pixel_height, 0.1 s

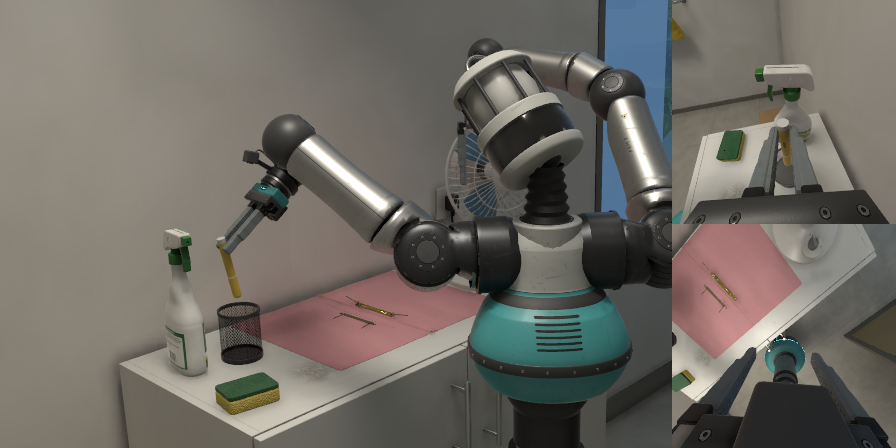R 273 355 1672, 0 100 0, 100 0 -5, 80. L -228 440 1582, -65 62 -44, -56 0 83, 15. Camera 665, -1 25 97, 100 5 0

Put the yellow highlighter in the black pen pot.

R486176310 L225246222500500500494
